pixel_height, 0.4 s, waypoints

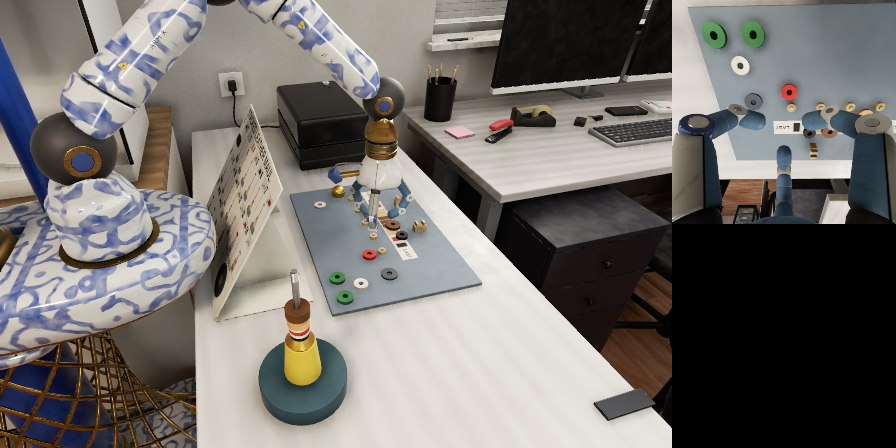R 80 495 721, 0 100 -1, 27 1 96, 44, tips 0 -30 132, 26 15 132, -26 15 132. Base. Camera 607, -1 57 82, 100 1 0

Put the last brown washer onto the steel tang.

R394216039500495499499i499500500m501500500 B500500500
